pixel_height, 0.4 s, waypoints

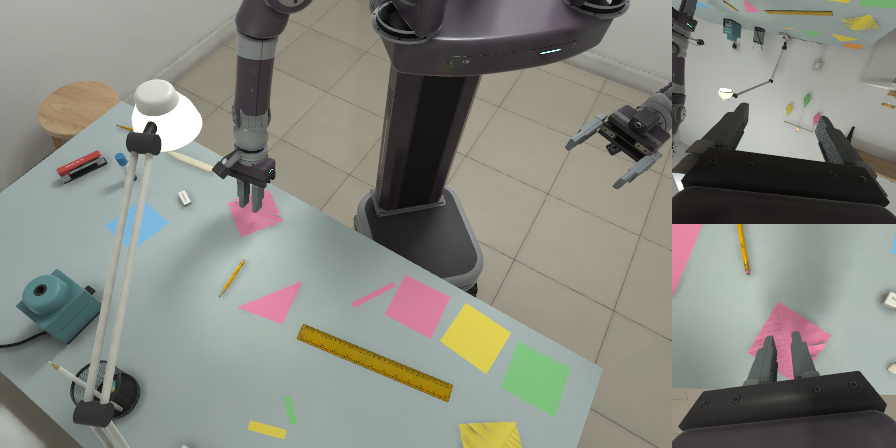R -194 843 594, -13 95 -30, -91 1 41, 23. L 463 611 522, -81 8 -58, 59 4 -81, 94. Camera 895, 0 84 54, 100 0 0

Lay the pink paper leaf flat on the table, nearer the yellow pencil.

R252212010 L597160283
